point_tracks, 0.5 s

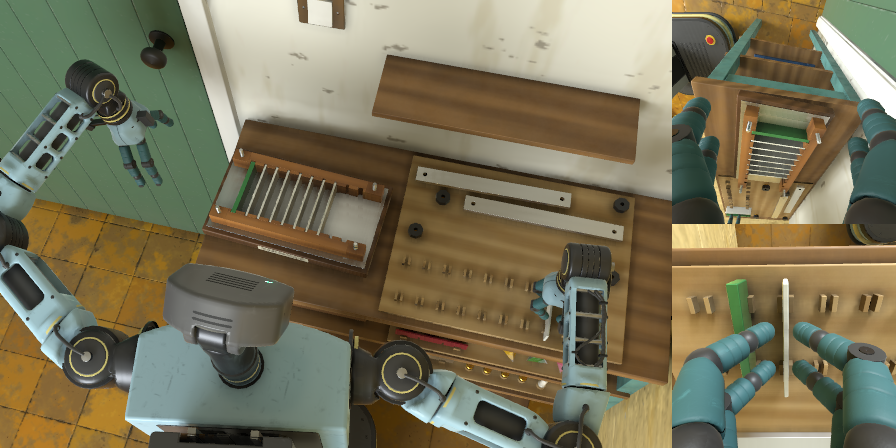R 420 161 1405, 3 43 90, -97 -20 13, 13, tips 19 -15 131, 19 15 131, -19 15 131, -19 -15 131. L -356 -143 1433, 27 43 86, 7 -90 43, 112, tips 19 66 131, 19 -66 131, -19 -66 131, -19 66 131. Base. Camera 1409, -3 -43 -90
0: (569.4, 284.5, 1.296)
1: (562.2, 308.4, 1.403)
2: (544.6, 304.7, 1.407)
3: (0.019, -0.015, 0.131)
4: (0.019, 0.015, 0.131)
5: (-0.019, 0.015, 0.131)
6: (-0.019, -0.015, 0.131)
10: (121.8, 115.8, 1.329)
11: (159.2, 121.5, 1.461)
12: (147.6, 179.2, 1.405)
13: (0.019, 0.066, 0.131)
14: (0.019, -0.066, 0.131)
15: (-0.019, -0.066, 0.131)
16: (-0.019, 0.066, 0.131)
base: (0.000, 0.000, 0.000)

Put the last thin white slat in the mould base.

0: (566.5, 285.8, 1.305)
1: (560.1, 309.7, 1.411)
2: (542.5, 306.0, 1.416)
6: (-0.019, -0.016, 0.131)
10: (121.7, 115.8, 1.329)
11: (159.2, 121.5, 1.461)
12: (147.6, 179.3, 1.405)
